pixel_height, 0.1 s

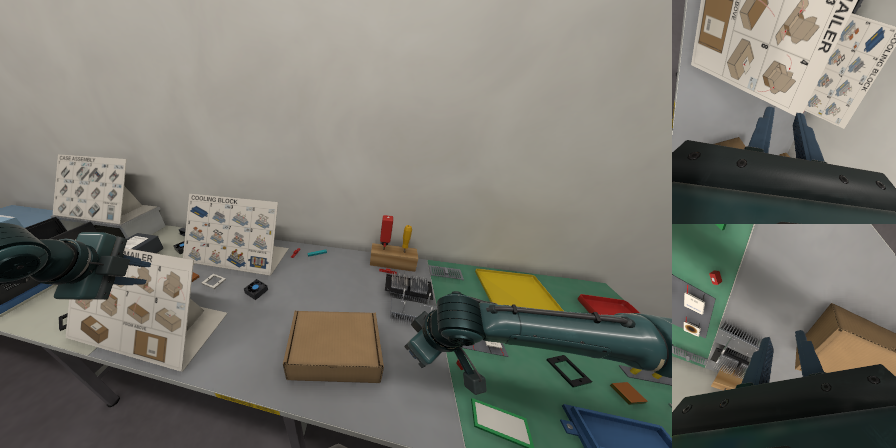R 195 505 303, 0 94 34, -82 19 -54, 30. L -424 335 365, 1 76 65, 1 -65 76, 26. Base. Camera 647, 0 50 86, 100 0 0

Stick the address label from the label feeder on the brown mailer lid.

R420346141 L110270317506499500500 B500500500
